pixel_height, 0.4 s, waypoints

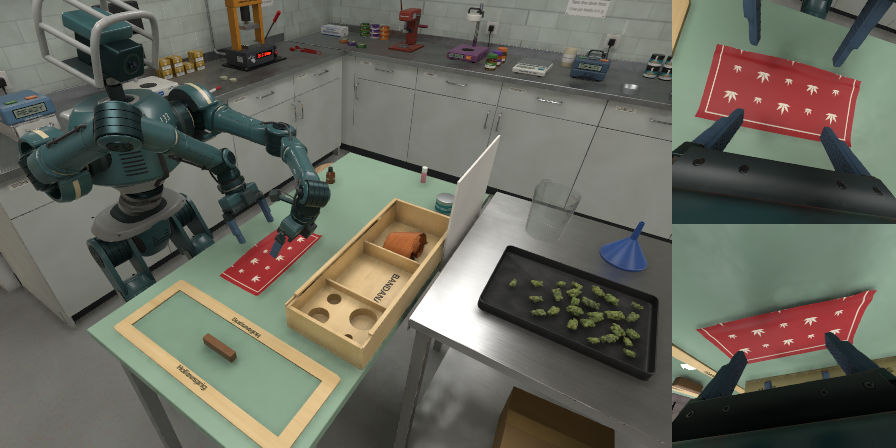R -227 686 911, 38 89 -24, 54 0 84, 109. L -129 684 852, -38 89 25, 54 0 84, 107. Base. Camera 763, 0 59 81, 100 0 0

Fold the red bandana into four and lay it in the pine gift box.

R257243017501501500451 L285256018500499500453 B500500500
